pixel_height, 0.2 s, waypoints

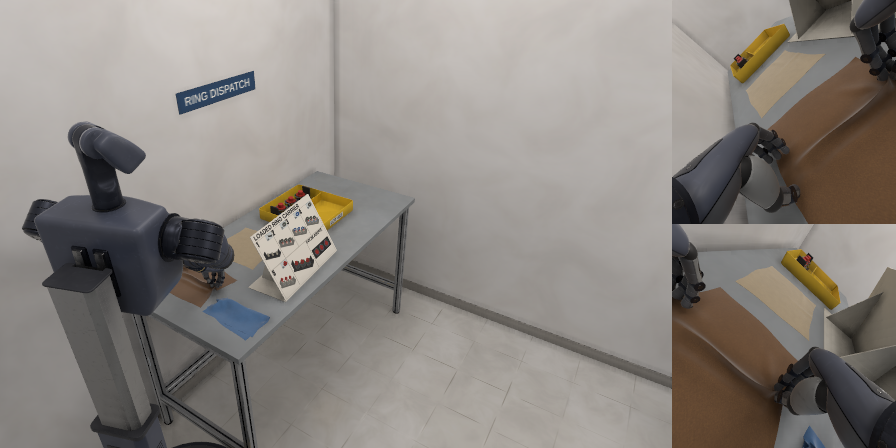R -515 1216 1557, 0 100 -2, 54 2 84, 0, tips 14 41 125, 21 53 126, 3 52 126, -13 47 121, -27 49 109. L -687 1219 1673, 0 100 0, -68 0 -74, 46, tips 14 -16 124, 22 -78 126, 4 -77 125, -13 -77 121, -28 -77 109. Base. Camera 1246, 0 51 86, 100 0 0

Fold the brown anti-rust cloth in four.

R212283030t505537480i498479490m502489494r500500500l499500500 L178267027500500500501t501500500i500499500m500499500r500500500l501498500 B500500500
